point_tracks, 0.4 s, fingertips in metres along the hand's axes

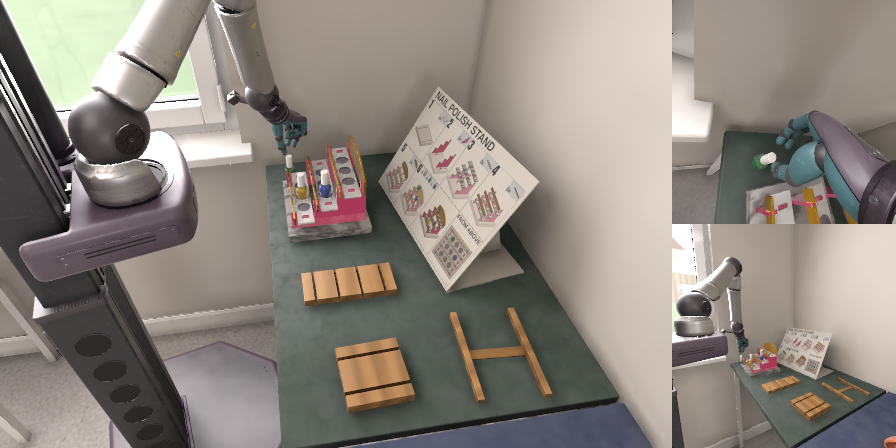R -133 -214 1267, 2 74 67, 38 -63 68, 28, tips 15 25 125, 24 67 126, 6 69 126, -10 40 66, -22 39 60. Base. Camera 1544, -3 -75 -67
0: (282.1, 105.0, 1.186)
1: (282.6, 149.4, 1.251)
2: (290.4, 140.5, 1.283)
3 thumb: (0.015, 0.025, 0.125)
4 index: (0.024, 0.067, 0.126)
5 middle: (0.006, 0.069, 0.126)
6 ring: (-0.010, 0.040, 0.066)
7 little: (-0.022, 0.039, 0.060)
base: (0.000, 0.000, 0.000)

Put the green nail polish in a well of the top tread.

0: (281.7, 105.6, 1.190)
1: (282.0, 149.8, 1.254)
2: (289.9, 141.1, 1.286)
6 ring: (-0.010, 0.040, 0.065)
7 little: (-0.021, 0.039, 0.060)
